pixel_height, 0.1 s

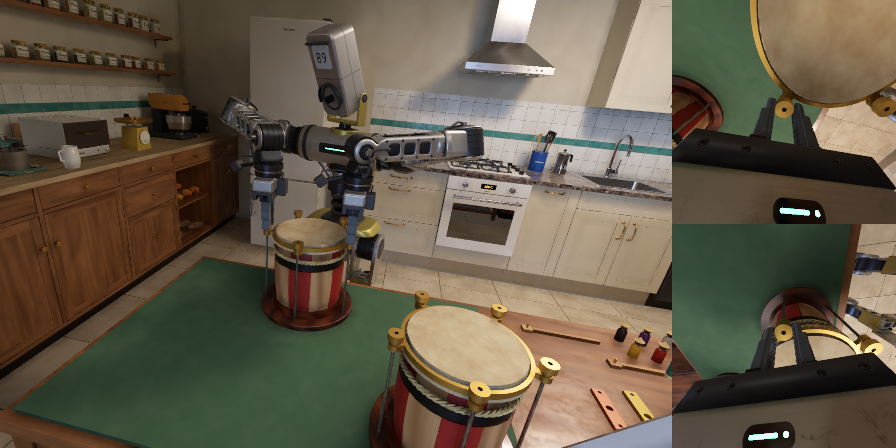R -143 328 826, 0 100 0, 8 0 100, 23. L 65 330 780, 0 100 0, 14 0 99, 24. Base. Camera 572, 3 36 93, 100 -8 0

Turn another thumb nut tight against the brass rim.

R267221244500500500513 L350236242500501500511 B500500500
